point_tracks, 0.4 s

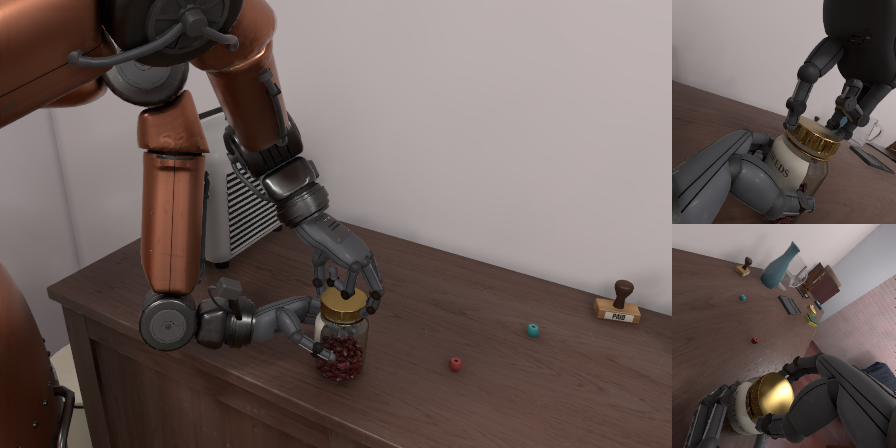R 9 91 725, -4 88 47, 89 25 -39, 49, tips 12 9 104, 21 71 105, 6 71 105, -8 34 51. L 4 148 754, 85 46 -24, -44 40 -80, 59, tips 13 -5 105, 17 -76 105, 3 -77 105, -11 -77 102. Camera 527, 4 -89 -46
0: (347.9, 210.0, 0.669)
1: (318.2, 288.4, 0.739)
2: (367.9, 305.2, 0.712)
3: (0.012, 0.009, 0.104)
4: (0.021, 0.071, 0.105)
5: (0.006, 0.071, 0.105)
6: (-0.008, 0.034, 0.051)
10: (261.5, 292.7, 0.783)
11: (324.2, 356.1, 0.722)
12: (351.2, 322.1, 0.785)
13: (0.013, -0.005, 0.105)
14: (0.017, -0.076, 0.105)
15: (0.003, -0.077, 0.105)
16: (-0.011, -0.077, 0.102)

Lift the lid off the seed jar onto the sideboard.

0: (347.8, 209.9, 0.668)
1: (321.5, 299.3, 0.717)
2: (363.3, 293.5, 0.732)
3: (0.018, 0.054, 0.087)
4: (0.018, 0.046, 0.100)
5: (0.005, 0.048, 0.098)
6: (-0.008, 0.035, 0.047)
10: (261.4, 292.9, 0.783)
11: (326.9, 353.0, 0.728)
12: (348.7, 325.4, 0.779)
13: (0.015, -0.052, 0.090)
14: (0.017, -0.049, 0.102)
15: (0.004, -0.061, 0.103)
16: (-0.011, -0.069, 0.102)
